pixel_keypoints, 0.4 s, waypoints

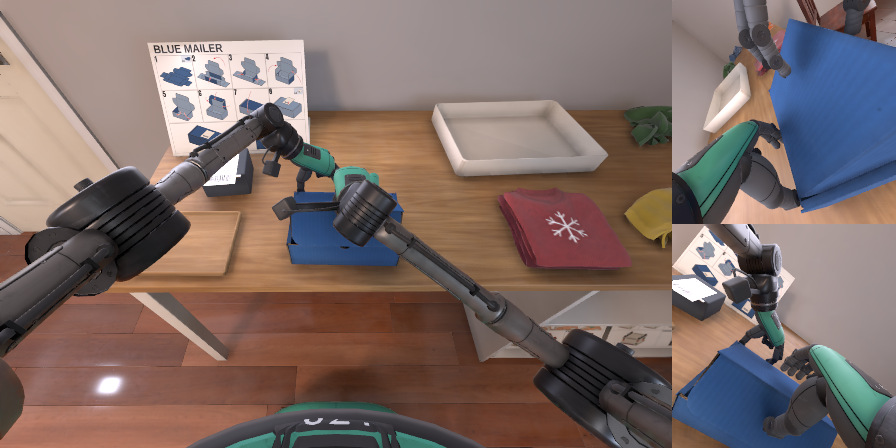R 15 -34 573, -2 39 92, 0 -92 39, 69, tips 15 0 124, 21 84 125, 4 84 125, -12 85 121, -28 86 110. L -39 -79 721, -1 56 83, -100 4 -4, 72, tips 15 -3 125, 24 -91 125, 6 -90 125, -10 -41 66, -21 -39 59. Base. Head 0 49. Camera 585, 0 -62 -79

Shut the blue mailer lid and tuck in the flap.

R510436546507502551506452532t500509501i500500500m500500500r500500500l500500500 L482396500464452500504450501t500500500i500500500m500500500r500500499l500500500 B500500500 E500499
